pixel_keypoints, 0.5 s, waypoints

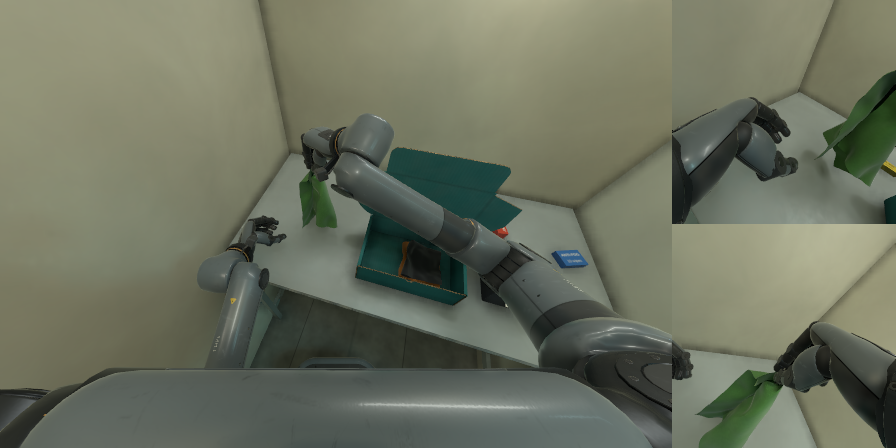R -59 -150 568, -21 33 92, -57 -80 16, 0, tips 16 38 124, 24 51 125, 6 50 125, -14 43 56. L -173 20 663, 64 -4 77, 60 64 -47, 34, tips 16 -22 123, 26 -73 125, 6 -72 125, -15 -73 121. Base. Head 0 54. Camera 679, 0 -58 -81

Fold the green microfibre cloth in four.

R482359499478415499474406499t503522492i499489496m500491495r500500500 L409519516451514513443501507t500500500i500500500m500501500r500500500 B500500500
